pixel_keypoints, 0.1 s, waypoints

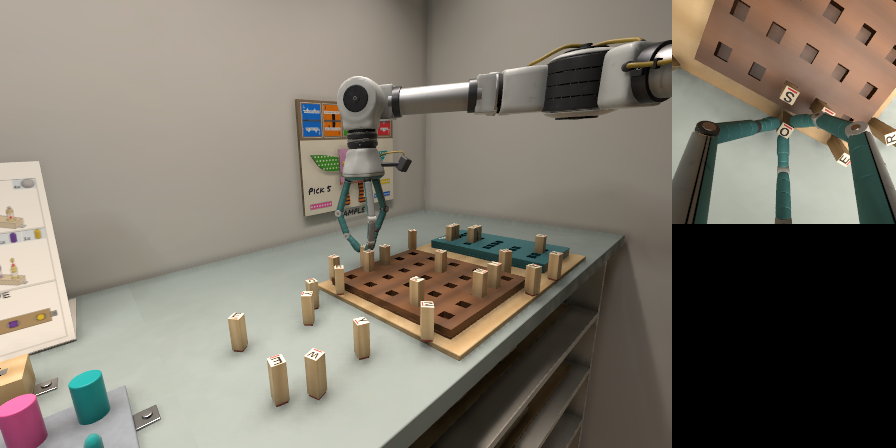R 62 49 671, 5 97 23, -78 18 -60, 14, tips 0 -12 199, 13 7 199, -13 6 200. Base. Camera 258, -5 -97 -23

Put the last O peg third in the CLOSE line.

R527436496532520490525523502t500501500i496498499m506498498 B500500500
